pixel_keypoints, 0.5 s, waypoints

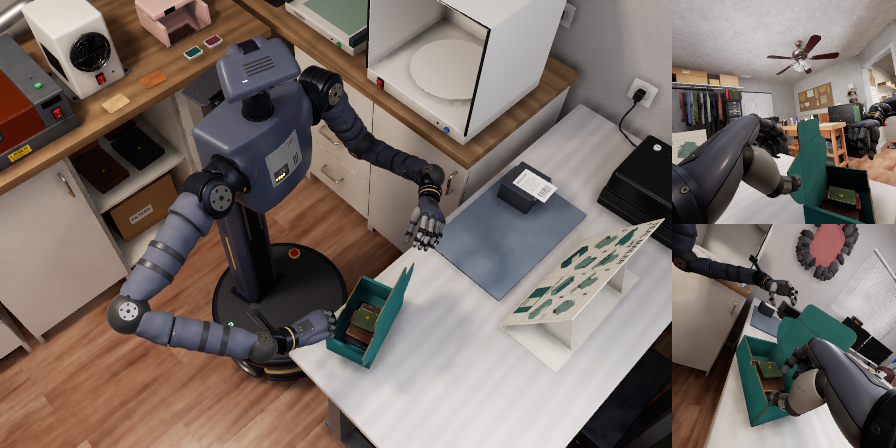R -29 263 1626, 36 25 90, 79 -60 -15, 17, tips 15 24 125, 15 69 125, 6 43 75, -10 40 66, -22 39 59. L 205 47 1673, -43 90 -1, -26 -11 96, 55, tips 15 -12 125, 21 -82 125, 4 -82 125, -13 -82 122, -27 -84 109. Base. Camera 2418, -1 -57 -82

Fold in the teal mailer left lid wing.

R477625522491633521503627517t500500499i500500500m500500500r500500500l501500500 L597467512572526493590524492t500499500i500500500m500500500r500500500
